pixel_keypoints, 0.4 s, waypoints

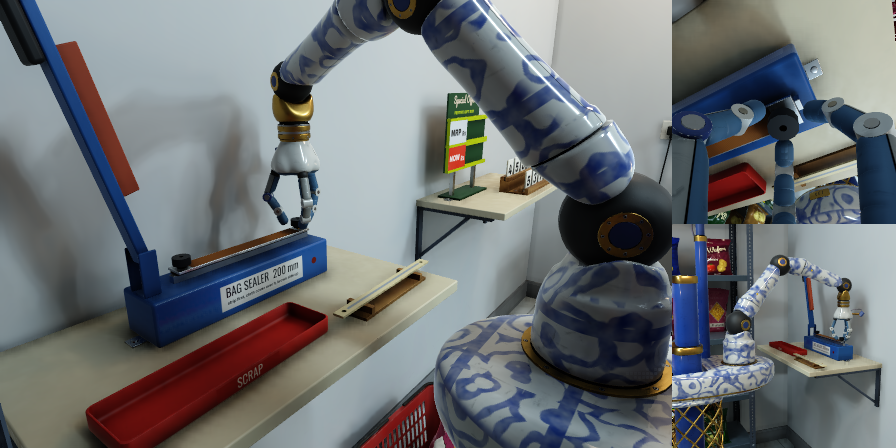R -74 -12 854, 2 96 28, 99 1 -11, 38, tips 0 -27 146, 23 14 146, -23 14 146. Base. Camera 1194, -1 -96 -29

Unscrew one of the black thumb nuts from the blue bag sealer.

R459396501450487506474490496t500501500i500500500m499500500 B500500500
